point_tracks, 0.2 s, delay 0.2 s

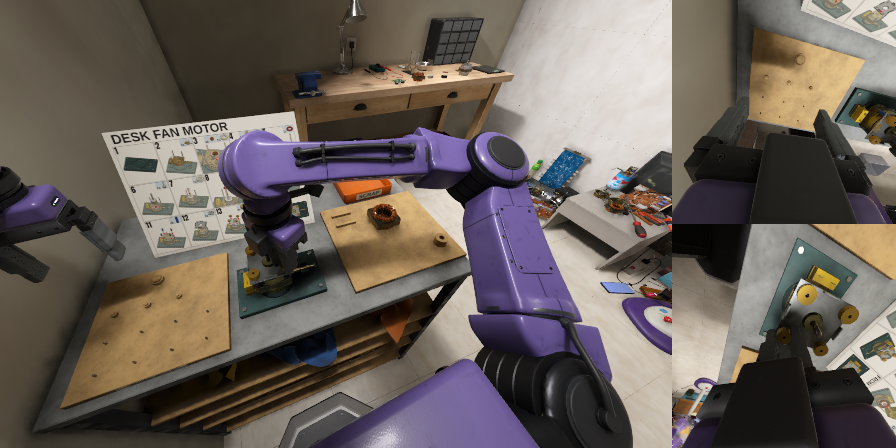R -100 74 435, 0 70 72, -82 -41 40, 20. L -415 58 360, 0 70 72, 92 -28 27, 94. Base. Head -23 46. Camera 477, 0 -70 -72
0: (270.9, 216.6, 0.349)
1: (291.4, 266.0, 0.427)
2: (276.3, 256.0, 0.443)
10: (-4.6, 202.5, 0.274)
11: (118.7, 248.3, 0.375)
12: (31.1, 271.4, 0.344)
base: (0.000, 0.000, 0.000)
head: (-0.401, 0.801)

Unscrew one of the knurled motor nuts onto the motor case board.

0: (270.4, 217.4, 0.348)
1: (288.0, 259.2, 0.438)
2: (278.3, 263.6, 0.431)
10: (-4.7, 202.5, 0.274)
11: (118.7, 248.3, 0.375)
12: (31.0, 271.4, 0.344)
